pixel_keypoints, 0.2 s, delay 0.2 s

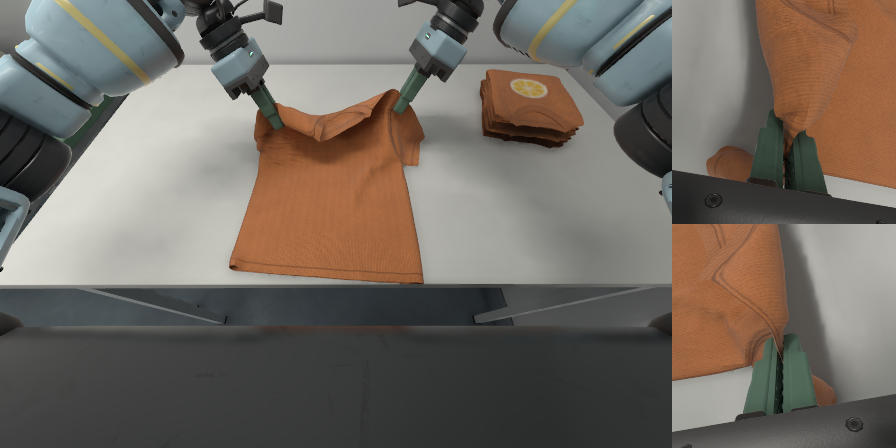R 128 -237 449, -41 58 70, 0 -77 64, 2. L -114 -202 441, 41 59 70, 0 76 -65, 4. Base. Head 0 60. Camera 1170, 0 -50 -87

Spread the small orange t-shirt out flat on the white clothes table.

R601250609561343579559339571 L408271593445366576447360567 B500500500
